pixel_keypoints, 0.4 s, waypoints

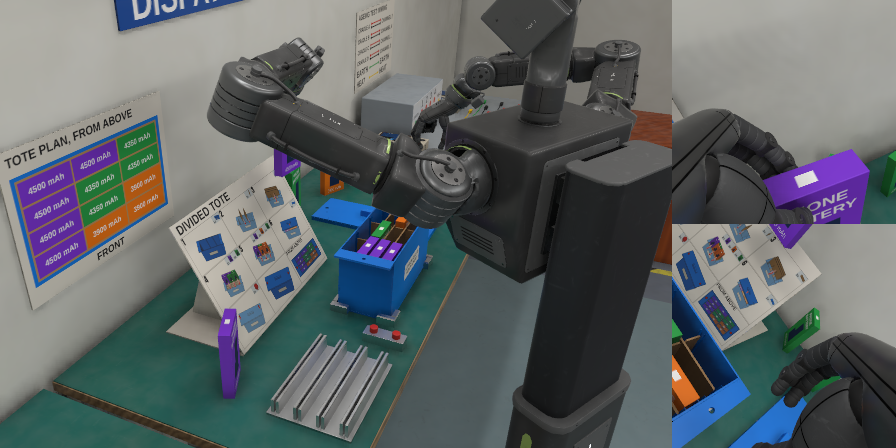R 230 -193 1515, -2 88 47, -100 -5 6, 36, tips 12 15 105, 20 64 105, 5 64 106, -8 34 55, -18 32 50. L -115 -239 1356, 20 55 81, 90 22 -38, 17, tips 13 -22 104, 20 -52 105, 5 -52 105, -8 -35 48, -17 -32 45. Base. Camera 839, 2 -88 -47

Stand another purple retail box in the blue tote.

R598309500t500500500l500500500 L504329512518386514509385509t501487496i499507498m500506497r500501500l501500500 B500500500
